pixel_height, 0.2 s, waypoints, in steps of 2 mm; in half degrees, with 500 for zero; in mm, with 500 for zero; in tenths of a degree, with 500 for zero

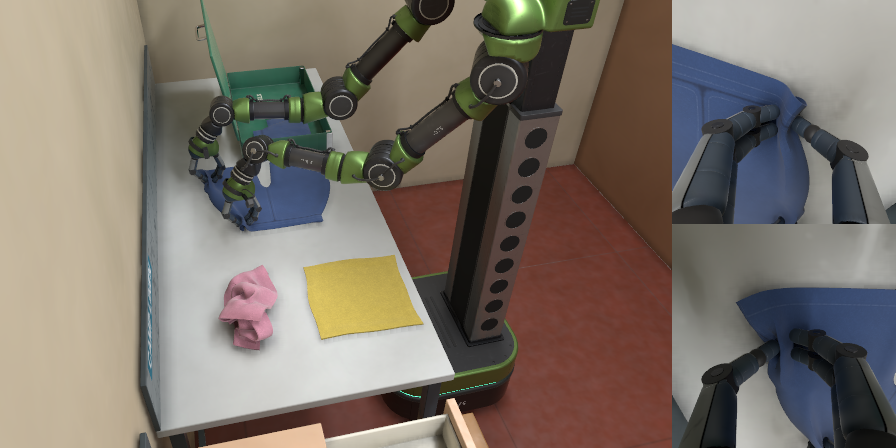R -388 1137 1562, 2 100 1, 94 -2 35, 10, tips 0 -13 143, 12 14 145, -12 14 145. L -258 1137 1356, 2 100 1, -90 2 -43, 12, tips 0 16 144, 12 -13 144, -12 -14 145. Base. Camera 1953, 0 65 76, 100 -1 0

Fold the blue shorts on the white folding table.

R210178405500500499512t500493503i500504503m500504503 L244221406500500500509t500504502i500494503m500494502 B500500500
